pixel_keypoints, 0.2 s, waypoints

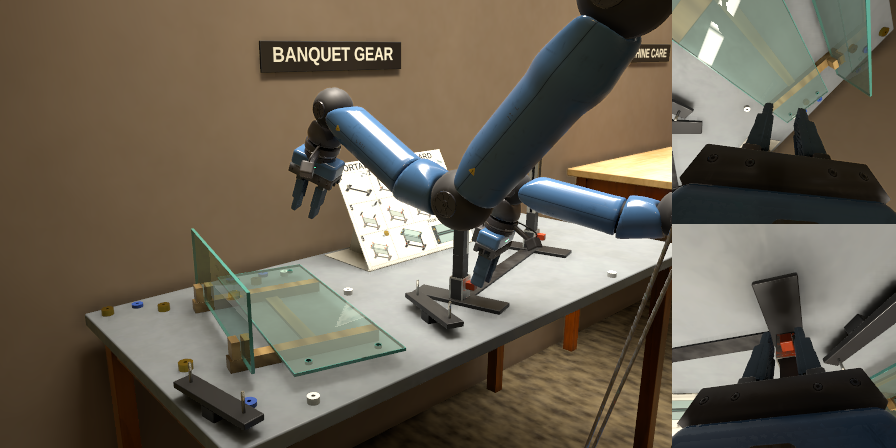R 327 121 1356, -20 89 41, -60 22 -77, 29. L -62 -35 1239, -25 80 54, -86 -44 25, 30. Base. Camera 532, -2 -97 -25

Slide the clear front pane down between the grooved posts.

R660507499 L466406489443473490465487495
